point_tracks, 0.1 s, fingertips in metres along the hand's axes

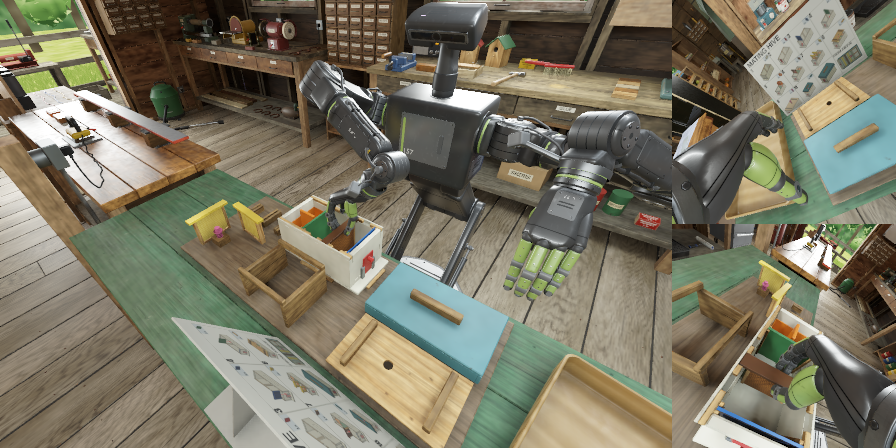R 13 10 799, -7 85 53, -77 -38 51, 23, tips 16 28 125, 24 65 126, 7 65 126, -10 42 56, -22 41 51. L 319 68 516, 5 77 64, 64 -51 57, 96, tips 15 12 123, 21 -106 124, 4 -106 125, -13 -107 122, -28 -104 102. Base. Camera 646, -4 -77 -63
0: (343.9, 184.9, 0.736)
1: (346.5, 229.8, 0.788)
2: (333.8, 223.5, 0.810)
3 thumb: (0.016, 0.028, 0.125)
4 index: (0.024, 0.065, 0.126)
5 middle: (0.007, 0.065, 0.126)
6 ring: (-0.010, 0.042, 0.056)
7 little: (-0.022, 0.041, 0.051)
10: (551.8, 205.9, 0.439)
11: (532.2, 244.2, 0.549)
12: (512.4, 284.4, 0.482)
13 thumb: (0.015, 0.012, 0.123)
14 index: (0.021, -0.106, 0.124)
15 middle: (0.004, -0.106, 0.125)
16 ring: (-0.013, -0.107, 0.122)
17 little: (-0.028, -0.104, 0.102)
base: (0.000, 0.000, 0.000)

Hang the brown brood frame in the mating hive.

0: (343.9, 184.9, 0.736)
1: (347.3, 230.2, 0.787)
2: (333.2, 223.2, 0.811)
3 thumb: (0.016, 0.026, 0.125)
4 index: (0.024, 0.067, 0.126)
5 middle: (0.007, 0.067, 0.126)
6 ring: (-0.010, 0.042, 0.057)
7 little: (-0.022, 0.041, 0.052)
10: (551.8, 205.8, 0.439)
11: (532.2, 244.1, 0.549)
12: (512.4, 284.3, 0.482)
